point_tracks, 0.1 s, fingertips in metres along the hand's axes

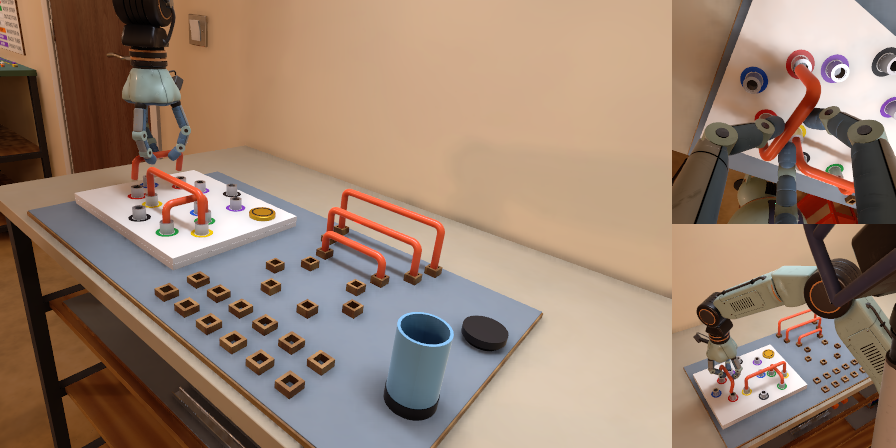R -330 -132 850, -6 92 38, 76 29 -58, 24, tips 0 -8 144, 21 16 147, -21 16 147. Base. Camera 362, 9 -91 -40
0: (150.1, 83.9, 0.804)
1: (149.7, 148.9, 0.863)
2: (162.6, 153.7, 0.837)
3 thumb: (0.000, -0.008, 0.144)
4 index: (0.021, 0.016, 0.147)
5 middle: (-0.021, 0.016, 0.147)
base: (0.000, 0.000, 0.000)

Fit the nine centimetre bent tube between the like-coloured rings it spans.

0: (146.6, 84.5, 0.813)
1: (151.4, 151.2, 0.861)
2: (159.7, 153.0, 0.844)
3 thumb: (0.000, -0.002, 0.141)
4 index: (0.020, 0.012, 0.147)
5 middle: (-0.020, 0.011, 0.147)
